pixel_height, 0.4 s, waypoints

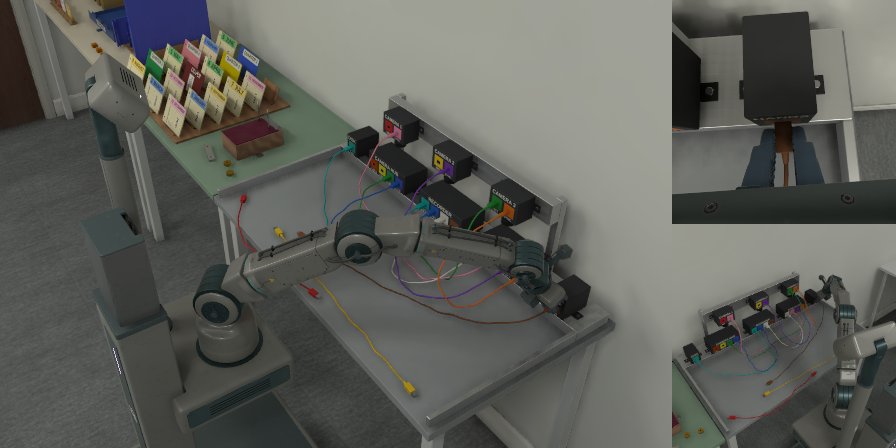R 472 1211 1229, 42 87 27, 56 -1 -83, 14. Base. Camera 1279, -1 62 79, 100 2 0

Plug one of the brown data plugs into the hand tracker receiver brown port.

R549304069501500500511
